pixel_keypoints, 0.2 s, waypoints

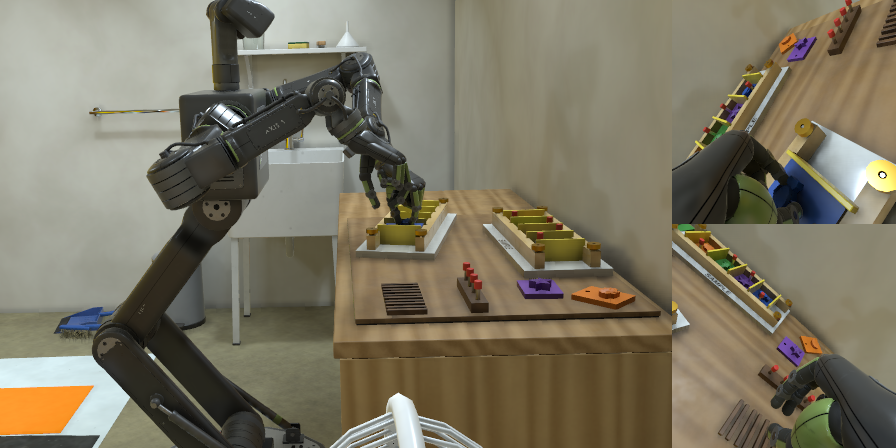R 89 -42 1433, 3 98 21, 100 -4 6, 14, tips 15 32 124, 24 61 126, 7 62 125, -10 40 66, -21 39 60. L 160 -9 1775, 5 98 21, -81 -8 58, 10, tips 15 -29 124, 15 -62 126, 7 -45 63, -10 -43 56, -22 -42 51. Base. Camera 445, -3 -98 -21

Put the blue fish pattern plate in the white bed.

R546368500t500500500i501500500m500500500r500500499l500500500 L566427502565503501572505504t501488497i502512496r500501500l501500501 B500499500
